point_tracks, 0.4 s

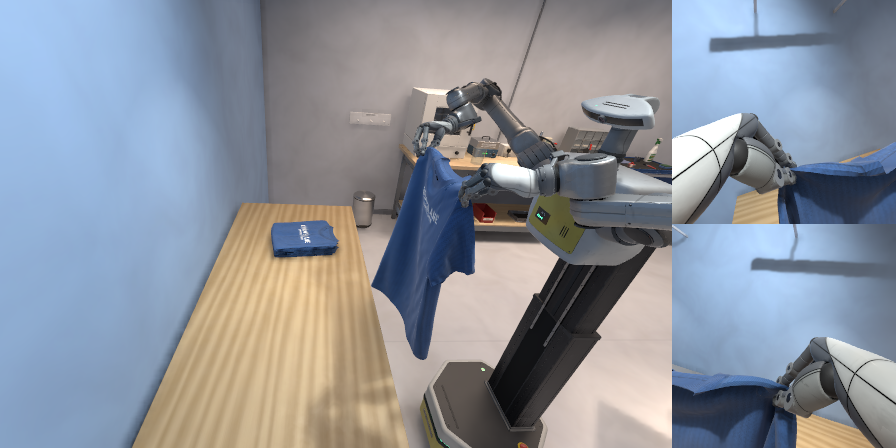R 294 -241 1024, -39 92 -9, -87 -40 -30, 0, tips 17 43 135, 25 55 136, 3 51 135, -11 49 131. L 315 -70 734, -45 40 80, 87 40 30, 0, tips 17 -41 135, 25 -53 135, 6 -53 136, -11 -51 132. Base. Camera 963, 7 -86 -50
0: (434.7, 120.4, 1.035)
1: (424.3, 153.2, 1.027)
2: (419.7, 150.5, 1.021)
3: (0.017, 0.043, 0.135)
4: (0.025, 0.055, 0.136)
5: (0.003, 0.051, 0.135)
6: (-0.011, 0.049, 0.131)
10: (510.3, 167.0, 0.638)
11: (468.0, 195.7, 0.737)
12: (461.9, 192.2, 0.731)
13: (0.017, -0.041, 0.135)
14: (0.025, -0.053, 0.135)
15: (0.006, -0.053, 0.136)
16: (-0.011, -0.051, 0.132)
base: (0.000, 0.000, 0.000)

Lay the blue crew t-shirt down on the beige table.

0: (431.8, 129.8, 1.046)
1: (422.0, 163.2, 1.045)
2: (417.3, 160.8, 1.040)
3: (0.021, 0.077, 0.118)
4: (0.020, 0.034, 0.126)
5: (0.005, 0.041, 0.130)
6: (-0.011, 0.051, 0.132)
10: (501.9, 179.4, 0.658)
11: (464.0, 208.5, 0.755)
12: (457.7, 205.6, 0.749)
13: (0.022, -0.078, 0.118)
14: (0.020, -0.033, 0.126)
15: (0.006, -0.042, 0.131)
